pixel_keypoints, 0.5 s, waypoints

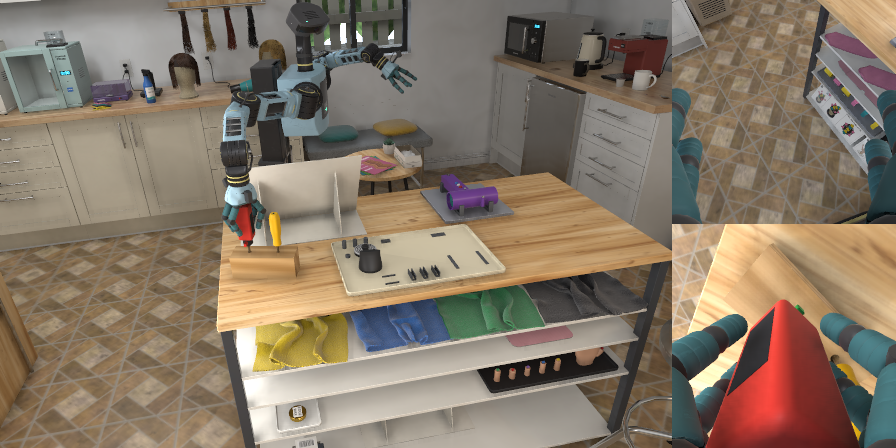R -259 6 1405, 5 88 47, 77 -33 54, 44, tips 18 -30 131, 19 30 131, -19 30 131, -19 -30 131. L 322 -623 2189, 77 64 -2, -39 45 -80, 112, tips 19 66 131, 19 -66 131, -19 -66 131, -19 66 131. Base. Camera 793, -6 -89 -46

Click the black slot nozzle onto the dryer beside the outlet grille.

R398393465396458468413449465t500500500i500500500m500501500r500500500 L550266500566296500574286500t500500500r500500500 B500500500
